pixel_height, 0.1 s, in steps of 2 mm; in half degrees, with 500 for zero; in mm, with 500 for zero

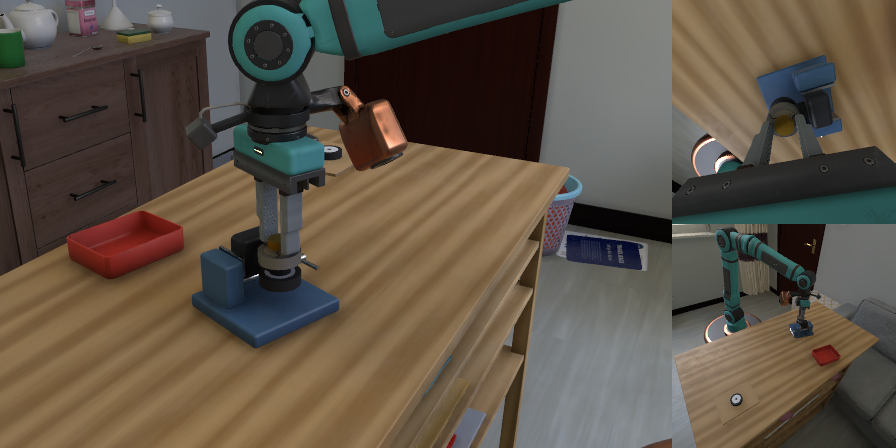R -60 357 771, 0 100 0, -62 0 78, 32. Camera 1246, 0 40 91, 100 -1 0

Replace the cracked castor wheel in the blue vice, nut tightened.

R278235444500513499500
